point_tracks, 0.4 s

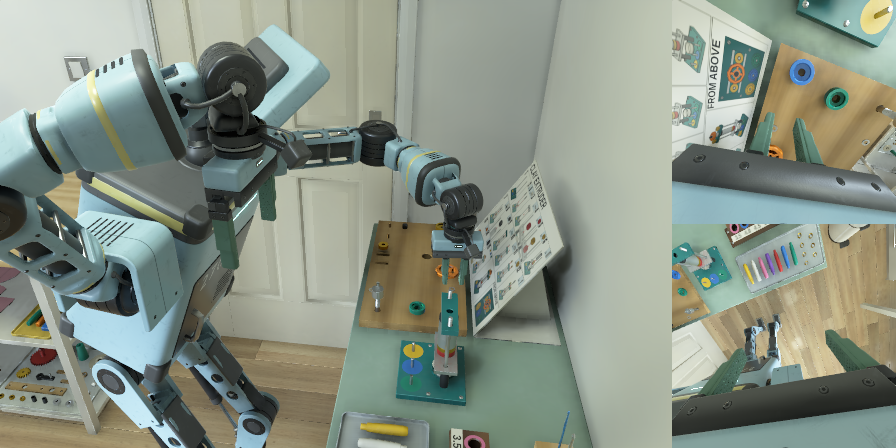R -113 13 745, 2 85 52, -30 50 -81, 110. L 277 129 1335, 2 85 52, -100 -1 6, 28. Base. Camera 904, -2 -85 -52
0: (239.0, 149.2, 0.683)
1: (268.6, 209.2, 0.798)
2: (227.0, 260.3, 0.692)
10: (456.8, 234.6, 1.272)
11: (442.0, 277.2, 1.336)
12: (462.4, 277.6, 1.333)
base: (0.000, 0.000, 0.000)

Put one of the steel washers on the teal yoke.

0: (239.0, 149.6, 0.683)
1: (268.6, 209.6, 0.798)
2: (227.0, 260.6, 0.692)
10: (456.6, 237.1, 1.336)
11: (442.6, 277.8, 1.400)
12: (461.9, 277.8, 1.398)
